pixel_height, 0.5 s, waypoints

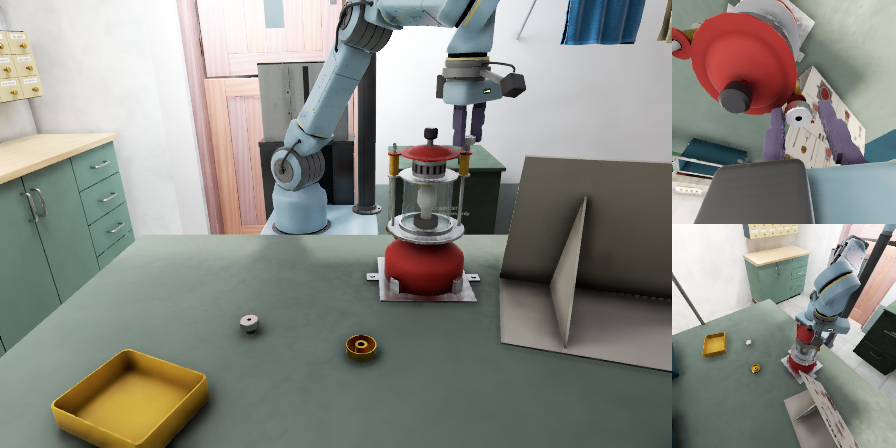R 194 144 684, 1 100 0, 77 0 63, 34. Base. Camera 405, -1 39 92, 100 3 0

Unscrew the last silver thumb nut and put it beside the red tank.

R466137260499428500483 B500500500
